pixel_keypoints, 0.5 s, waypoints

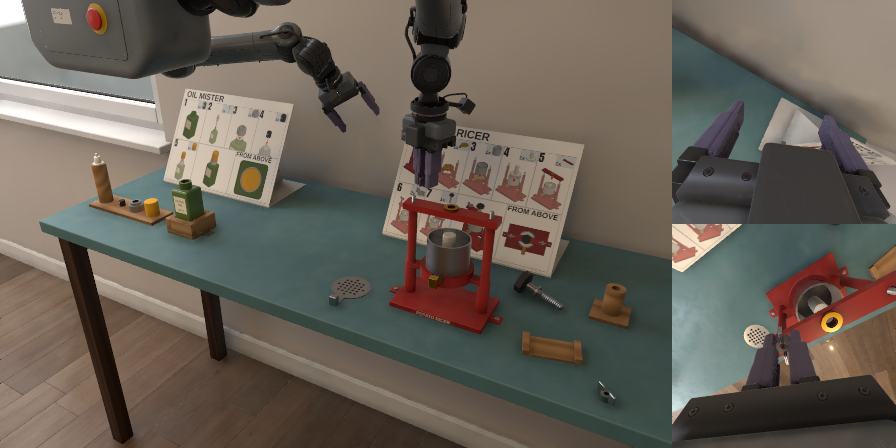R 176 -88 1113, 3 89 45, 63 33 -70, 17. L 61 -283 1520, 56 60 57, 83 -36 -43, 94. Base. Camera 1549, -2 -89 -45

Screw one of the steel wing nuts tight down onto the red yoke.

R579344490573432486581436496 L496291500540326500504354500 B500500500
